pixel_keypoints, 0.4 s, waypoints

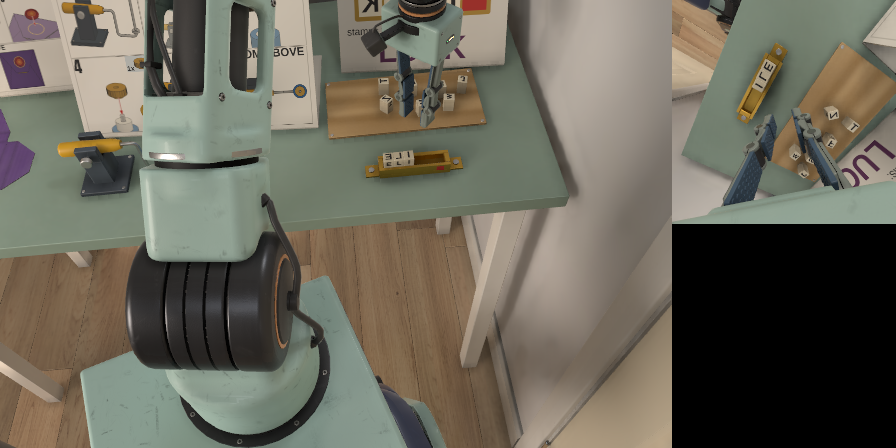R 128 -184 922, 8 57 82, -76 -50 42, 28. Base. Camera 1560, -8 -57 -82

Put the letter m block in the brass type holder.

R586201540598291547568295527 B500500500
